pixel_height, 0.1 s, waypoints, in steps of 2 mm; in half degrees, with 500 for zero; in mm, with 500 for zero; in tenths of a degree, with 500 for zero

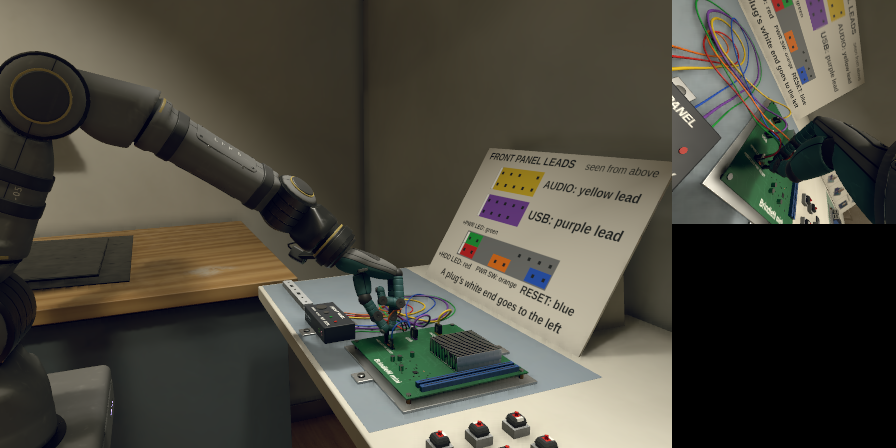R 67 281 680, 19 92 -34, 97 -11 23, 0, tips 13 33 104, 14 44 105, 6 38 53. Base. Camera 1108, 0 20 98, 100 2 0

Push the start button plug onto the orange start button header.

R386327410500503499500t501510496i502489496m500500500 B500500500
